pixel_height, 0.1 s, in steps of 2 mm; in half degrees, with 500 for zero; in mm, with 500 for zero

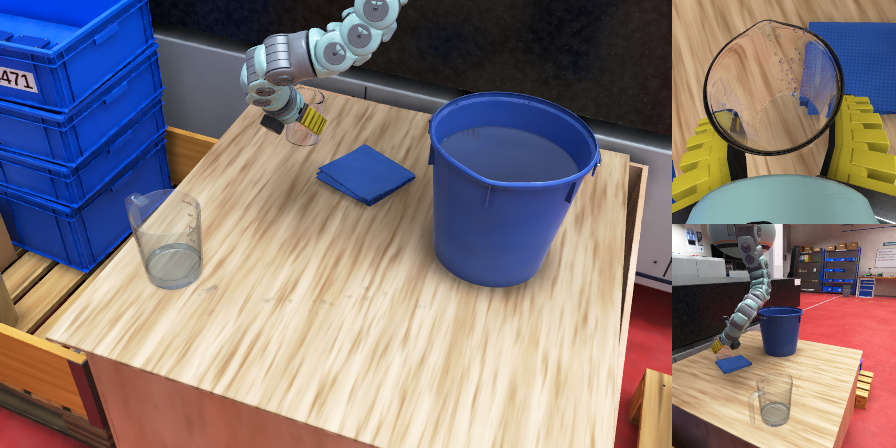R -52 734 1175, 34 74 58, 84 4 -54, 60. Camera 1444, 2 65 76, 100 -2 0

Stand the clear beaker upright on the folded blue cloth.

R324123347507512489490
